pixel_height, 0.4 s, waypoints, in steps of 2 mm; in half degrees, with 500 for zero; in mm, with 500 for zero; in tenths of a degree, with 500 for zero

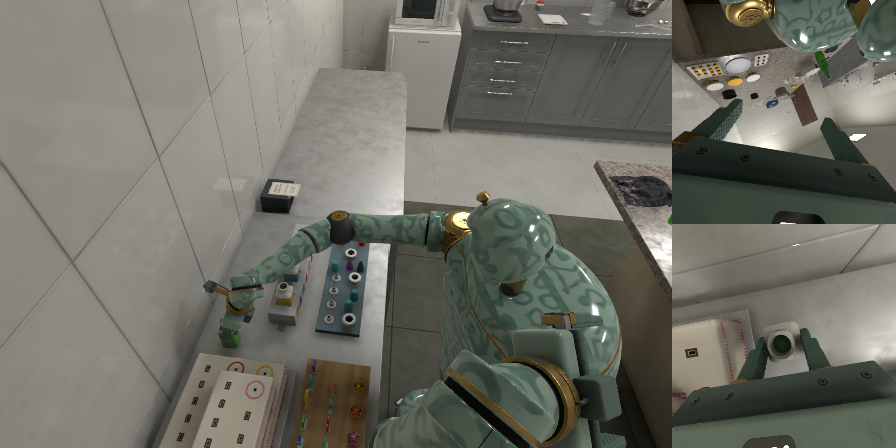R -297 948 582, -40 91 4, 10 0 99, 44. L 281 410 188, 81 48 34, -4 -54 84, 110. Base. Camera 1846, 0 69 72, 100 0 0

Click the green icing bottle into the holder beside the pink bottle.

R226321456501496499494 L598378718 B500500500
